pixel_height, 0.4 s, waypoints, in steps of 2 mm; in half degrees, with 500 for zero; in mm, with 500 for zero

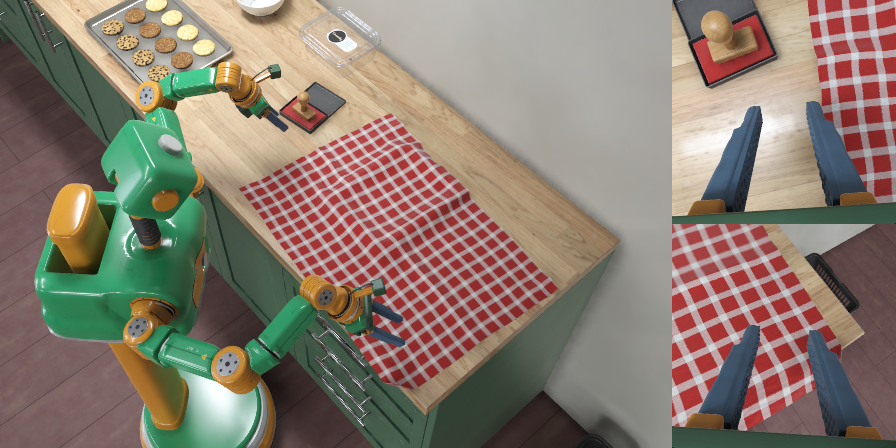R 92 1418 694, 66 75 2, 4 0 -100, 41. L -170 1413 1251, 38 89 25, 51 2 -86, 38. Camera 2439, -2 83 56, 100 2 0

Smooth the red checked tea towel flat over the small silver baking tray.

R407315501500491496483 L317118509505498489482
